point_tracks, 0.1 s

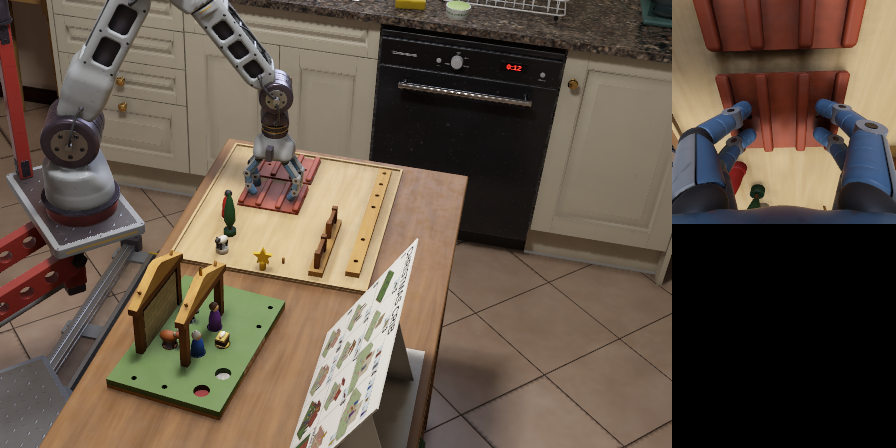R -144 -82 2204, -5 81 58, 98 16 -14, 70, tips 18 -43 146, 18 43 146, -18 44 146, -18 -43 146. Base. Camera 1253, 5 -81 -58
0: (273.7, 142.9, 2.134)
1: (254.1, 184.4, 2.210)
2: (291.8, 190.6, 2.197)
3: (0.018, -0.043, 0.146)
4: (0.018, 0.043, 0.146)
5: (-0.018, 0.044, 0.146)
6: (-0.018, -0.043, 0.146)
base: (0.000, 0.000, 0.000)

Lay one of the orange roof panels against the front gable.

0: (273.6, 145.1, 2.138)
1: (254.1, 186.6, 2.214)
2: (291.8, 192.7, 2.201)
